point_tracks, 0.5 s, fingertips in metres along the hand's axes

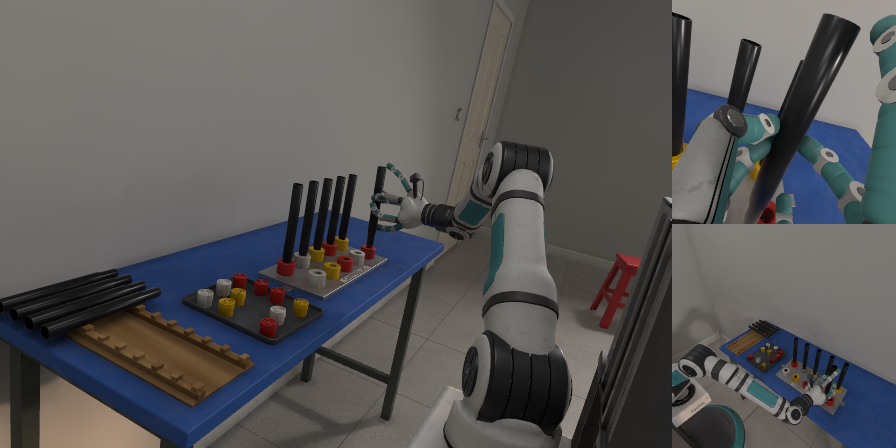R 119 -63 1379, -79 -24 56, 43 43 80, 66, tips 0 -18 146, 97 -32 140, 11 16 148, -50 68 147, -17 -7 147. Base. Camera 475, 17 -95 -26
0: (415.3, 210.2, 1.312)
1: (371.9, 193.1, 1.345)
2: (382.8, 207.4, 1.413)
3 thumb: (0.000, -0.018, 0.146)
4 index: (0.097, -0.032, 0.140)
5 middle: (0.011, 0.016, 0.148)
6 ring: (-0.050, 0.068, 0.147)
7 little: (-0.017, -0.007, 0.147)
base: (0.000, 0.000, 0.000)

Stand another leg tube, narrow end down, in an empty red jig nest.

0: (414.9, 210.8, 1.340)
1: (374.3, 193.9, 1.382)
2: (383.1, 206.4, 1.438)
3 thumb: (0.000, -0.014, 0.144)
5 middle: (0.003, 0.003, 0.139)
7 little: (-0.012, -0.003, 0.144)
